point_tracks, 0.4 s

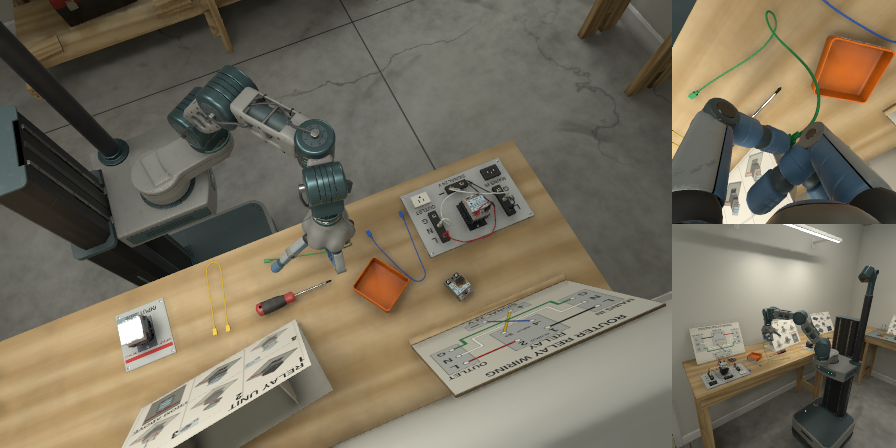R -13 65 1022, 3 52 85, 35 79 -50, 0, tips 0 -6 136, -24 0 98, 0 13 133, -126 0 136. Base. Camera 1996, -7 -38 -92
0: (327.1, 224.1, 0.920)
1: (327.9, 248.0, 1.027)
2: (331.0, 255.2, 1.017)
3: (0.000, -0.006, 0.136)
4: (-0.024, 0.000, 0.098)
5: (0.000, 0.013, 0.133)
6: (-0.126, 0.000, 0.136)
base: (0.000, 0.000, 0.000)

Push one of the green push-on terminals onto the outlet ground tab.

0: (336.7, 226.5, 0.912)
1: (338.5, 250.0, 1.020)
2: (340.8, 257.6, 1.009)
3: (0.000, -0.003, 0.133)
4: (-0.023, 0.000, 0.099)
5: (0.000, 0.009, 0.130)
